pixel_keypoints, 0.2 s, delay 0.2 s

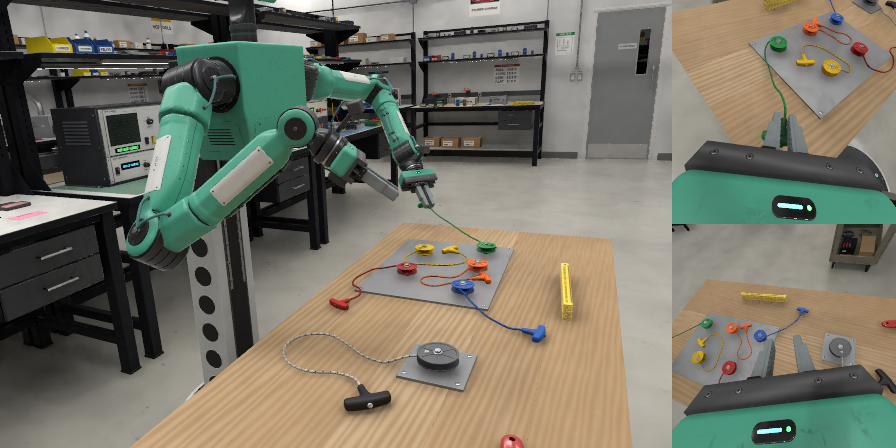R 102 -61 944, 82 56 12, -4 28 -96, 27. L 286 -64 1563, 27 80 -53, -95 14 -27, 10. Camera 477, -5 -96 -28

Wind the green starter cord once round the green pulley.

R502396499 L566423509577467510583466508
